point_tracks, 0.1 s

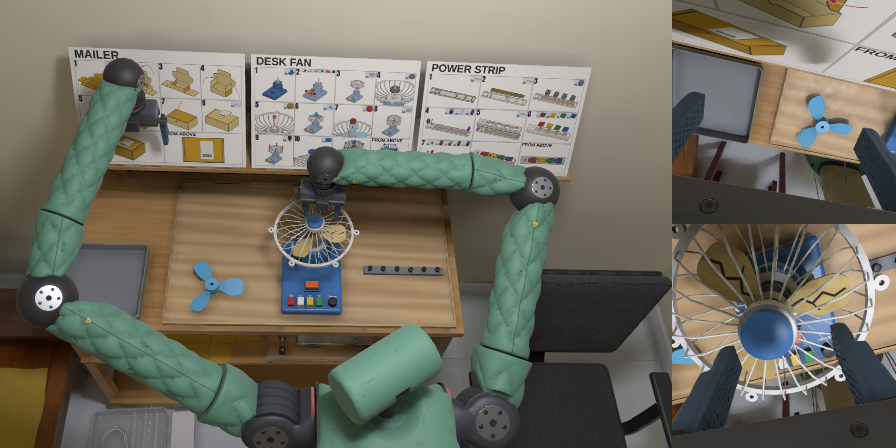R -38 -30 1768, -7 52 85, 100 8 3, 66. L -479 -209 1667, -7 53 84, 100 2 7, 110. Camera 1762, 7 -53 -85
0: (322.7, 185.5, 1.666)
1: (303.7, 210.3, 1.767)
2: (336.8, 212.8, 1.770)
10: (130.6, 104.4, 1.566)
11: (166.6, 138.4, 1.671)
12: (112.7, 136.8, 1.663)

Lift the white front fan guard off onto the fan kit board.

0: (317.5, 186.6, 1.674)
1: (298.7, 212.4, 1.773)
2: (331.7, 213.6, 1.778)
10: (131.0, 104.3, 1.565)
11: (166.9, 138.3, 1.671)
12: (112.9, 136.7, 1.662)
